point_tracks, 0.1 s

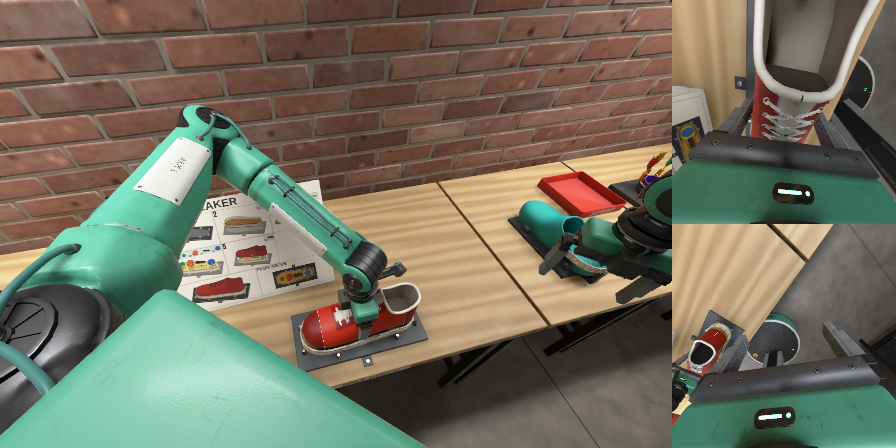R 443 103 490, 0 68 73, 88 35 -33, 110. L 50 221 658, 0 68 73, 24 71 -66, 88. Base. Camera 712, 0 -68 -73
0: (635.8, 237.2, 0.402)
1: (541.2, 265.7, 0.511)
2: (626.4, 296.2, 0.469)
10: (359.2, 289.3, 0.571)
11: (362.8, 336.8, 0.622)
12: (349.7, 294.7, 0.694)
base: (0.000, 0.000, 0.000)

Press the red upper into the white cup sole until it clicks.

0: (635.7, 237.1, 0.402)
1: (541.1, 265.6, 0.511)
2: (626.5, 296.1, 0.469)
10: (358.9, 289.1, 0.571)
11: (362.0, 334.4, 0.626)
12: (350.0, 296.3, 0.691)
